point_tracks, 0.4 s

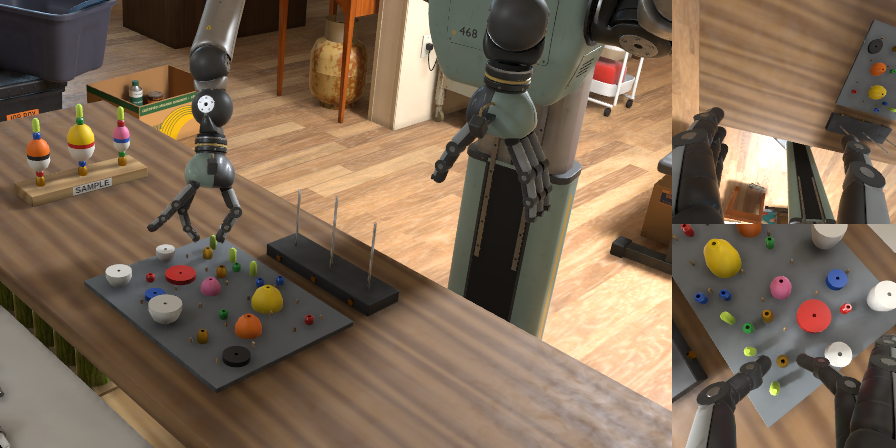R -236 17 1617, -3 100 -4, -96 -4 -26, 28, tips 0 -24 145, 23 100 132, 0 22 147, -23 100 132. L 208 -49 1200, -8 88 47, -82 -32 47, 126, tips 0 76 145, 23 -74 147, 0 -74 147, -23 -74 147. Base. Camera 844, 8 -88 -46
0: (209.2, 167.4, 1.622)
1: (219.8, 232.7, 1.624)
2: (193.8, 231.8, 1.611)
3: (0.000, -0.024, 0.145)
4: (0.023, 0.100, 0.132)
5: (0.000, 0.022, 0.147)
6: (-0.023, 0.100, 0.132)
10: (501.8, 104.4, 1.144)
11: (440.4, 171.5, 1.235)
12: (536.8, 203.9, 1.166)
13: (0.000, 0.076, 0.145)
14: (0.023, -0.074, 0.147)
15: (0.000, -0.074, 0.147)
16: (-0.023, -0.074, 0.147)
base: (0.000, 0.000, 0.000)

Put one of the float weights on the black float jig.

0: (209.0, 179.6, 1.634)
1: (219.5, 244.5, 1.635)
2: (193.7, 243.6, 1.623)
4: (0.023, 0.103, 0.128)
5: (0.000, 0.022, 0.146)
6: (-0.023, 0.103, 0.128)
10: (501.7, 104.4, 1.144)
11: (440.3, 171.5, 1.235)
12: (536.7, 203.9, 1.166)
